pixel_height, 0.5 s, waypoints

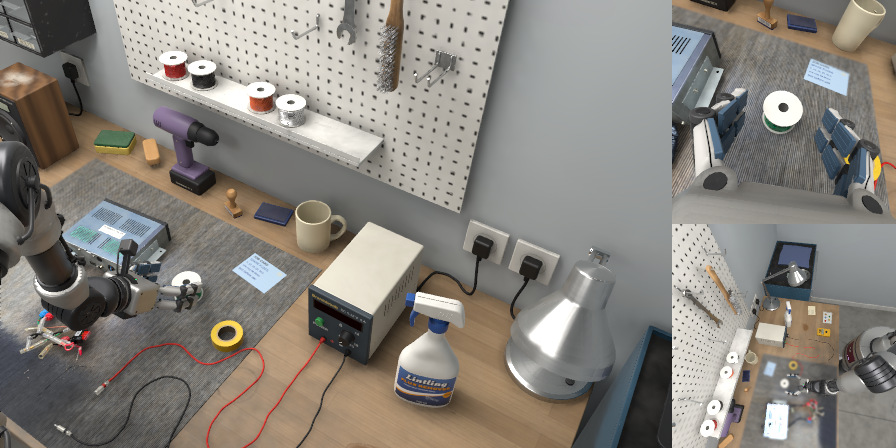R -301 928 791, 39 62 69, 87 0 -49, 94. Camera 998, 2 69 72, 100 -3 0

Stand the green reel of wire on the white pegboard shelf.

R185281043500500500500
